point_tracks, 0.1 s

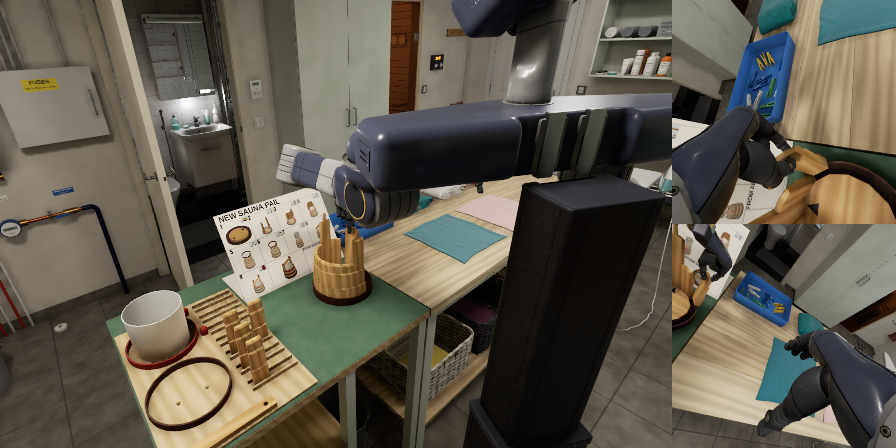R 397 -123 1137, 4 89 45, -49 -37 79, 96, tips 15 -12 123, 21 106 124, 4 106 125, -13 107 122, -28 104 102. L 51 16 1305, 0 96 27, -21 27 -94, 1, tips 15 -35 124, 16 -57 126, 7 -45 63, -10 -43 56, -22 -42 51. Base. Camera 1645, -4 -89 -45
0: (468.7, 144.3, 1.083)
1: (479.0, 188.5, 1.091)
2: (450.1, 177.7, 1.182)
3: (0.015, -0.012, 0.123)
4: (0.021, 0.106, 0.124)
5: (0.004, 0.106, 0.125)
6: (-0.013, 0.107, 0.122)
7: (-0.028, 0.104, 0.102)
10: (349.9, 194.2, 1.272)
11: (348.9, 228.4, 1.296)
12: (349.9, 226.8, 1.315)
13: (0.015, -0.035, 0.124)
14: (0.016, -0.057, 0.126)
15: (0.007, -0.045, 0.063)
16: (-0.010, -0.043, 0.056)
17: (-0.022, -0.042, 0.051)
base: (0.000, 0.000, 0.000)

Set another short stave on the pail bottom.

0: (468.7, 144.4, 1.083)
1: (479.1, 188.5, 1.091)
2: (450.2, 177.7, 1.183)
10: (347.4, 195.5, 1.263)
11: (347.1, 229.7, 1.290)
12: (348.1, 227.9, 1.309)
13: (0.016, -0.045, 0.122)
14: (0.017, -0.047, 0.123)
15: (0.006, -0.045, 0.063)
16: (-0.011, -0.044, 0.055)
